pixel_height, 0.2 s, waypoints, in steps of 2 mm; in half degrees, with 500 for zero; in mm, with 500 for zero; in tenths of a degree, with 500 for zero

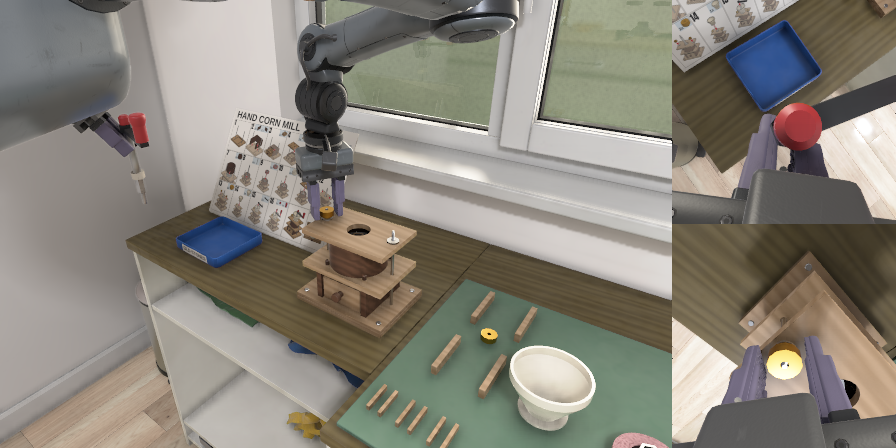R -30 412 799, 0 100 0, 95 0 31, 34. L -438 323 929, 57 82 6, 12 0 -99, 15. Base. Camera 1366, -1 49 87, 100 3 0

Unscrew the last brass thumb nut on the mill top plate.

R326209477500555500500 L126145522500500500485 B500500500
